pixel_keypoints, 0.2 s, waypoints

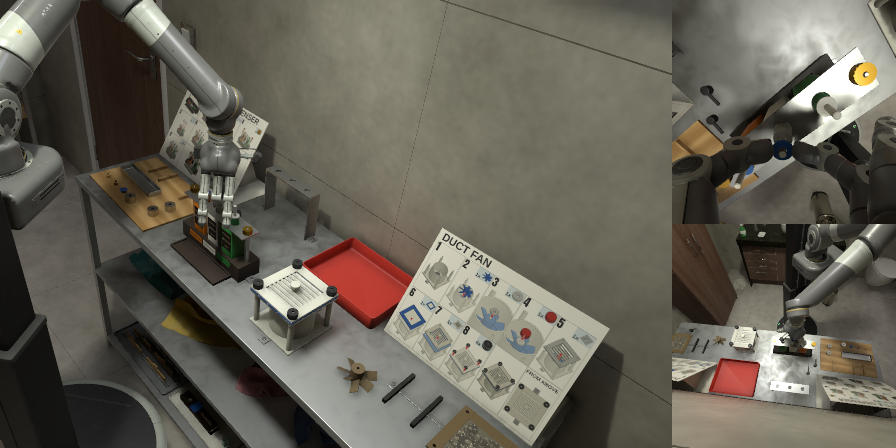R -309 -66 1409, -13 80 58, 3 59 -80, 18, tips 0 -23 158, 30 110 169, 0 18 160, -30 101 173. Base. Camera 978, 13 -81 -57

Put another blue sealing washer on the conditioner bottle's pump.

R384406503384461499383467507t500503499i500502499m500495498r500500500 B500500500
